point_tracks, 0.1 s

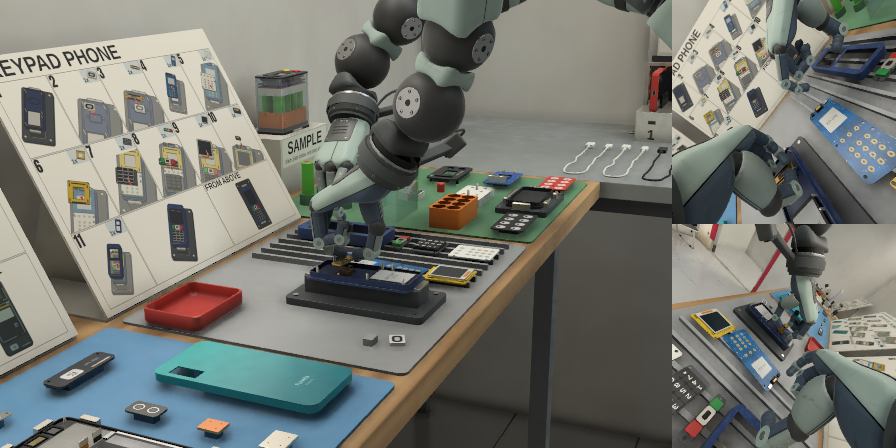R 21 -11 1130, 11 97 23, -44 25 -86, 35, tips 13 7 93, 13 72 94, 5 36 62, -8 33 55. L 11 41 1005, 1 96 27, 90 11 -43, 2, tips 14 -27 90, 16 -46 91, 5 -36 59, -8 -34 53. Base. Camera 354, -2 -96 -28
0: (342.1, 115.7, 1.103)
1: (361.9, 208.4, 1.153)
2: (342.9, 219.3, 1.106)
3: (0.013, 0.007, 0.093)
4: (0.013, 0.072, 0.094)
5: (0.005, 0.036, 0.062)
6: (-0.008, 0.033, 0.055)
10: (344.4, 152.0, 0.972)
11: (354.7, 262.3, 1.000)
12: (336.6, 259.8, 1.009)
13: (0.014, -0.027, 0.090)
14: (0.016, -0.046, 0.091)
15: (0.005, -0.036, 0.059)
16: (-0.008, -0.034, 0.053)
base: (0.000, 0.000, 0.000)

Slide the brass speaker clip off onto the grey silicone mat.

0: (342.3, 115.6, 1.103)
1: (362.1, 208.3, 1.154)
2: (343.0, 219.3, 1.106)
3: (0.013, 0.006, 0.093)
5: (0.005, 0.037, 0.062)
6: (-0.008, 0.034, 0.055)
10: (337.9, 149.5, 0.953)
11: (349.5, 261.0, 0.984)
12: (332.6, 258.7, 0.993)
13: (0.015, -0.032, 0.088)
14: (0.016, -0.042, 0.089)
